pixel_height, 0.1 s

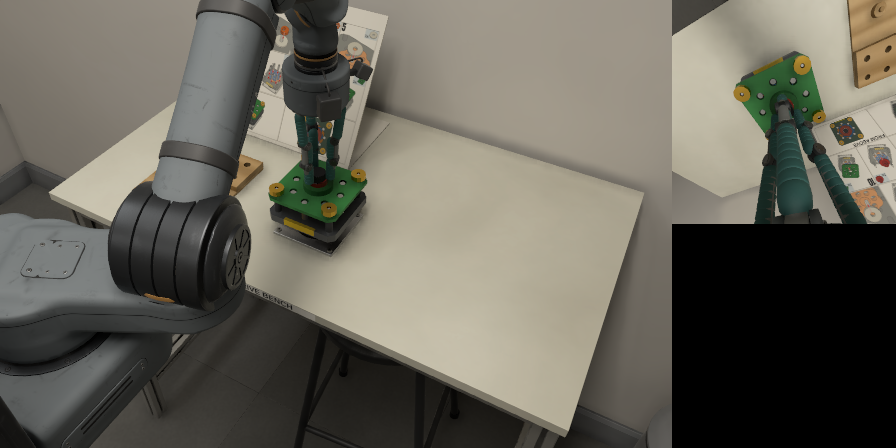R -29 653 821, 0 100 0, -98 -1 19, 27. Base. Camera 781, 0 69 73, 100 0 0

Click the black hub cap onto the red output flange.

R316170126500500500515
